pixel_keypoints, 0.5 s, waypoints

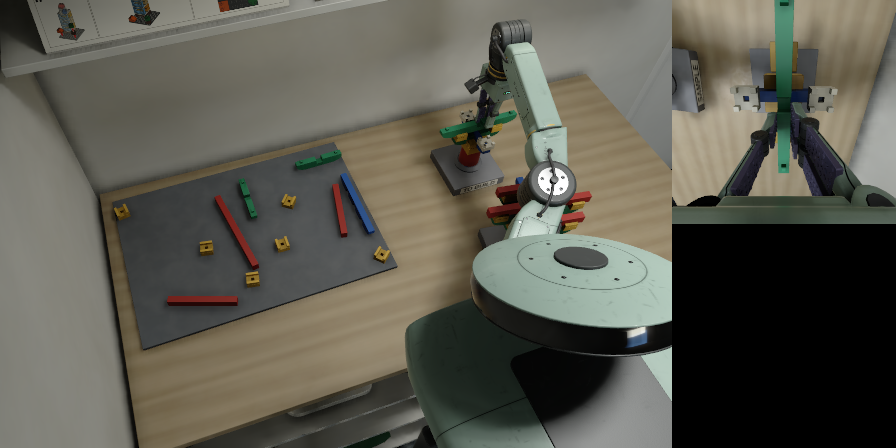R 381 -266 1500, -1 58 81, -33 -77 55, 15. Base. Camera 1250, 1 -58 -81

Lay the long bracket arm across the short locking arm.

R660287501653351499645333503
